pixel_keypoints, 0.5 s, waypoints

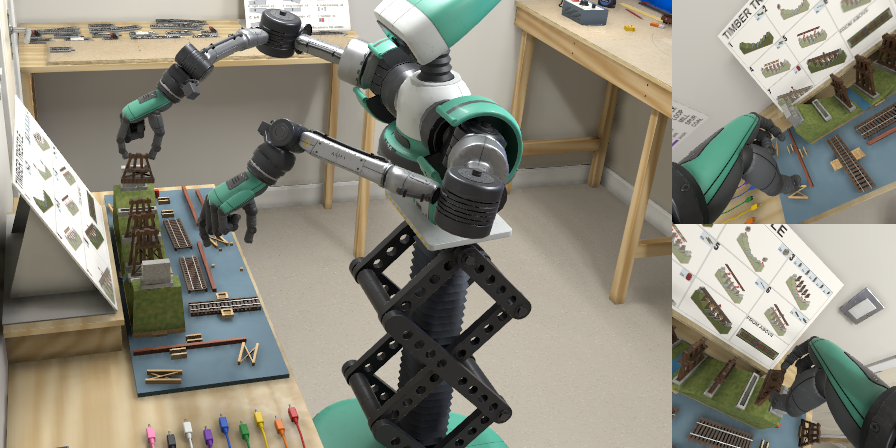R -411 -148 1913, -14 89 43, -95 0 -31, 24, tips 15 20 124, 16 73 125, 6 45 62, -10 43 55, -22 42 51. L -193 25 1634, -6 88 46, 96 -9 28, 39, tips 15 -10 125, 15 -83 125, 6 -44 74, -10 -40 66, -21 -39 60. Base. Camera 981, 6 -89 -46

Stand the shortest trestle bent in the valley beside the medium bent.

R306345507310426505295426507t502524494i502477494m500500500r500499500l501500500 L392428500410517501374522500t500500500i500500500m500500500r500500499l500500500 B500500500
